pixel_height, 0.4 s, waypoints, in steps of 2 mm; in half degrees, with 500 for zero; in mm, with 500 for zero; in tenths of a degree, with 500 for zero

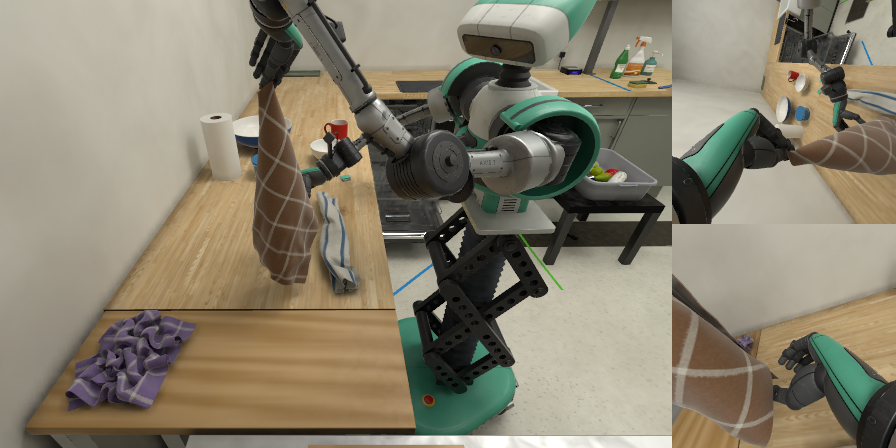R -129 479 749, -29 58 -77, -94 1 35, 34, tips 15 22 124, 21 71 125, 4 71 125, -12 72 121, -28 74 110. L -122 158 678, -48 85 23, -35 5 -93, 0, tips 8 -43 124, 22 -47 125, 3 -54 128, -12 -47 122, -28 -49 109. Base. Camera 1557, -1 57 82, 100 1 0

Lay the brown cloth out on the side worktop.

R281217535500504500501t500500500i500500500m500500500r500500500l500500500 L269081700t509476491i497511494m502511494r500500500l500500500
